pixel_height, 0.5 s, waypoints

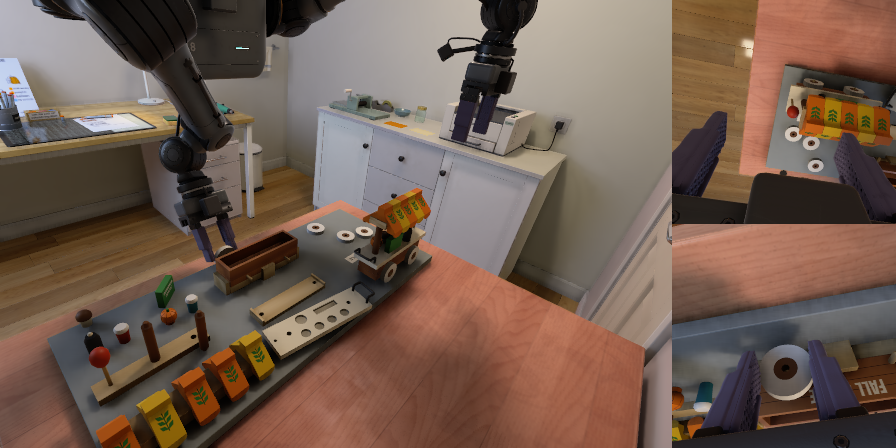R -203 430 576, 38 86 -34, 67 0 75, 41. L 286 155 673, 0 100 0, -67 0 -74, 94. Base. Camera 486, 5 51 86, 100 -9 0

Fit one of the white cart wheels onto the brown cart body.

R224256050500500500490 L470130331
